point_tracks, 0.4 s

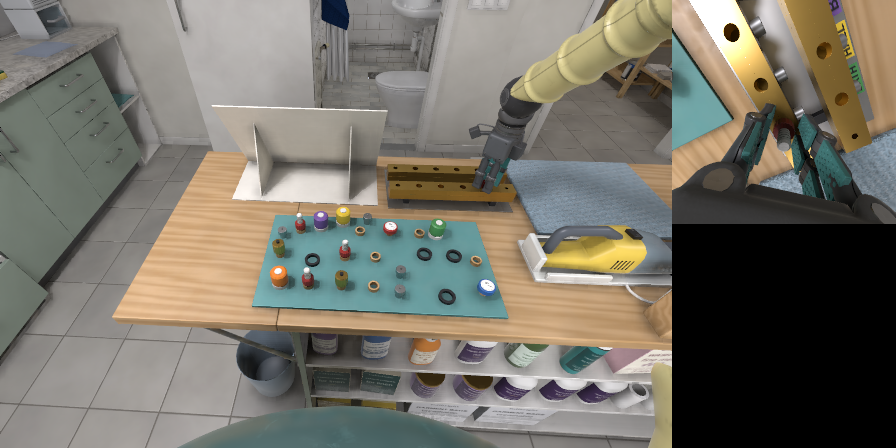R 408 -117 877, 0 70 72, 73 -49 48, 33. Base. Camera 627, 0 -70 -72
0: (502.8, 140.4, 0.791)
1: (481.3, 183.9, 0.864)
2: (491.3, 175.4, 0.890)
base: (0.000, 0.000, 0.000)

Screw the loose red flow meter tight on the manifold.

0: (502.7, 140.9, 0.792)
1: (489.1, 186.5, 0.858)
2: (484.1, 174.3, 0.896)
